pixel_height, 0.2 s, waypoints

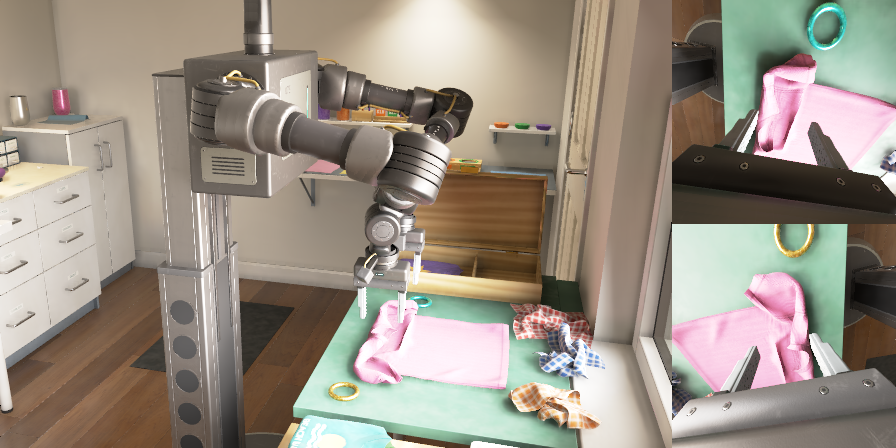R 101 620 1299, 3 100 9, -97 0 25, 70. L 155 620 1506, -2 100 -10, 97 0 -25, 70. Base. Camera 742, 0 31 95, 100 -1 0

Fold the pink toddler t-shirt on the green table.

R377318099503500499500 L391287098497500501500
